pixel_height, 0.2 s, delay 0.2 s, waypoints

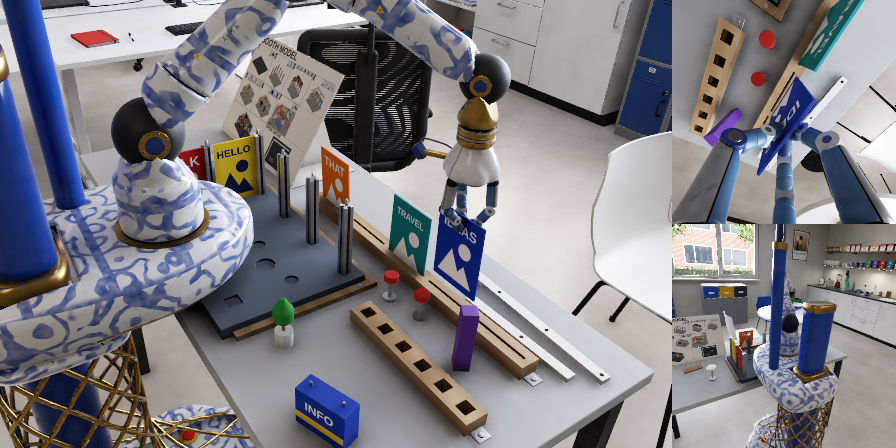R 227 548 871, 1 100 0, 84 0 55, 0, tips 0 -10 146, 4 4 145, -6 5 144. Base. Camera 735, 1 54 84, 100 -2 0

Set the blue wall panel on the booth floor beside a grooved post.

R468186257500501502522t500523485i475483477m523486481 B500500500
